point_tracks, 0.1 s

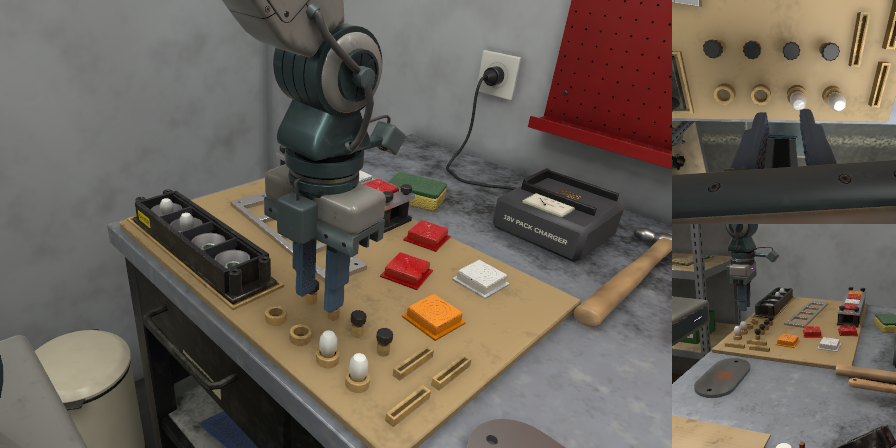R -17 67 545, -5 88 48, 76 34 -56, 28. Base. Camera 415, 5 -88 -48
0: (322.7, 180.6, 0.488)
1: (301.4, 279.3, 0.559)
2: (336.7, 298.8, 0.532)
base: (0.000, 0.000, 0.000)

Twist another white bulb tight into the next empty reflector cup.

0: (332.7, 206.4, 0.487)
1: (309.3, 302.7, 0.557)
2: (346.9, 322.0, 0.532)
